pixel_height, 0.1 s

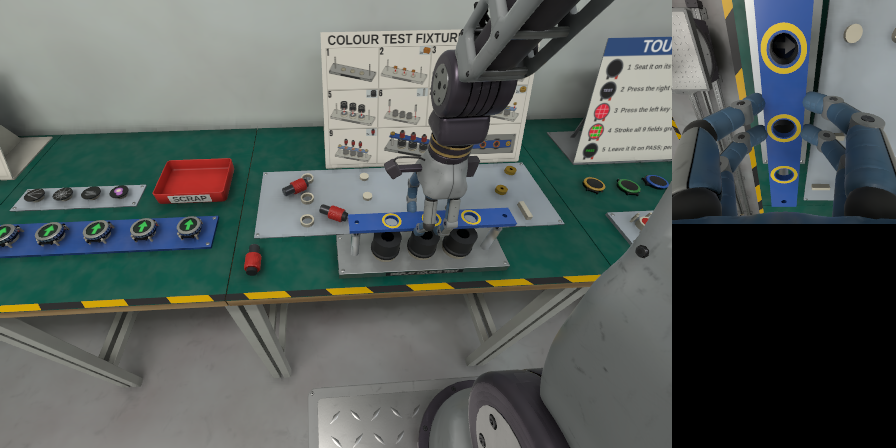R 166 428 363, 1 100 0, -8 0 100, 34, tips 18 -25 146, 18 25 146, -18 25 146, -18 -25 146. Base. Head -4 51. Camera 546, 0 78 63, 100 0 0

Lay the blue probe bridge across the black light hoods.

R424219113500500500485t500520493i500472489m500472489r500528489
